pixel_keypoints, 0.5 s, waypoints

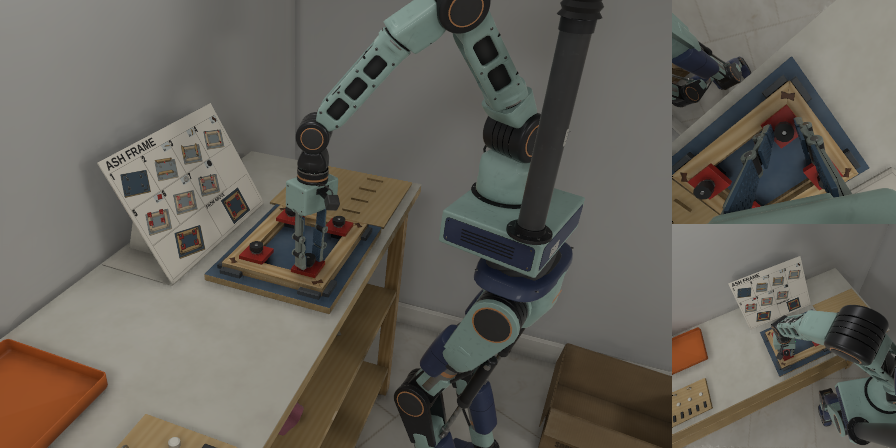R -58 67 1284, -6 87 49, -69 32 -65, 38. Base. Camera 772, 4 -86 -50

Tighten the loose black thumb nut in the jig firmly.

R475472501468534504478555498 B500500500
